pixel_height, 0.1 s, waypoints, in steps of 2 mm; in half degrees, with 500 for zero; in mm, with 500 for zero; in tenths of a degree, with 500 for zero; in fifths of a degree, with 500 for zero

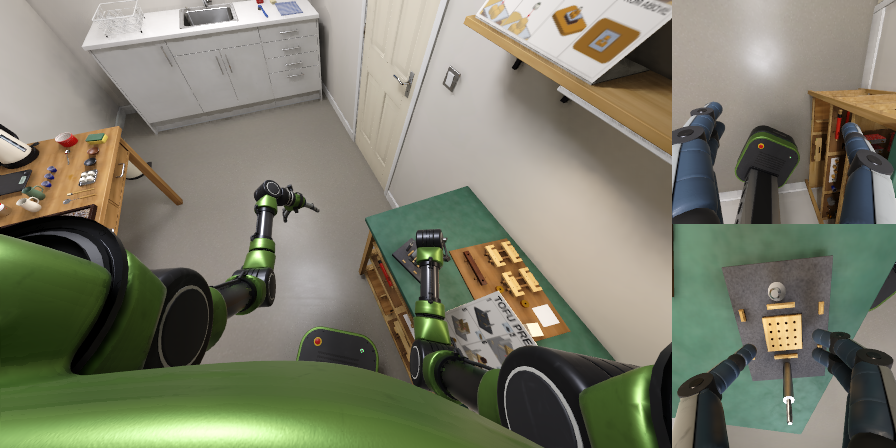R 351 866 358, -1 100 -1, -78 -1 -63, 61, tips 0 -39 146, 12 39 147, -12 39 147. L -158 844 547, 7 99 15, 97 -11 22, 126, tips 0 75 145, 12 -74 147, -12 -74 147. Base. Head 10 59. Camera 1783, 0 86 51, 100 0 0

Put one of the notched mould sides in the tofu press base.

R423250480500500499499t500500500i500500500m500500500 L300213470500500500500 B500500500
